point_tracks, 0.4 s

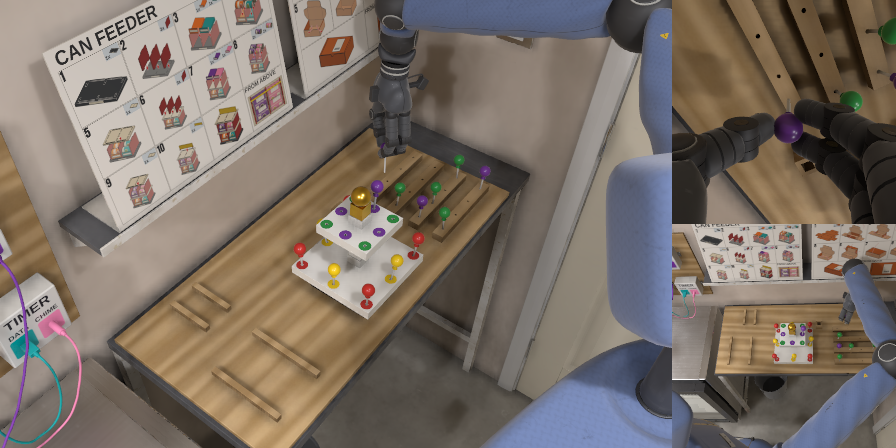R 111 -178 1507, -5 74 67, 38 63 -67, 13, tips 0 -18 176, 15 17 178, -15 17 178. Base. Camera 1091, 1 -70 -71
0: (390.2, 96.8, 1.426)
1: (381.3, 139.3, 1.518)
2: (387.7, 147.4, 1.495)
3: (0.000, -0.018, 0.176)
4: (0.015, 0.017, 0.178)
5: (-0.015, 0.017, 0.178)
base: (0.000, 0.000, 0.000)

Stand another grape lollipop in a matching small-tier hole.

0: (368.2, 100.2, 1.340)
1: (361.7, 145.8, 1.429)
2: (365.4, 151.3, 1.416)
3: (0.000, -0.006, 0.172)
4: (0.015, 0.008, 0.175)
5: (-0.015, 0.009, 0.175)
